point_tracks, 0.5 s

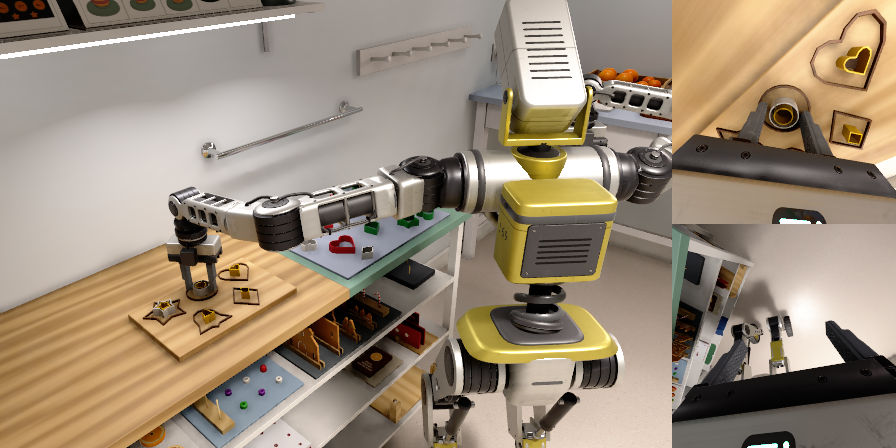R 607 -139 1348, 3 89 46, 100 -4 1, 110. L -315 140 1221, 3 88 47, 99 3 -11, 47. Base. Camera 722, -3 -88 -47
0: (579.8, 123.6, 1.292)
1: (545.8, 169.9, 1.347)
2: (596.0, 168.0, 1.349)
10: (192.0, 238.3, 1.165)
11: (213.8, 283.6, 1.218)
12: (186.2, 282.5, 1.225)
base: (0.000, 0.000, 0.000)

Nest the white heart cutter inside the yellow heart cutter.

10: (198.3, 224.6, 1.164)
11: (220.1, 269.9, 1.219)
12: (191.8, 270.0, 1.221)
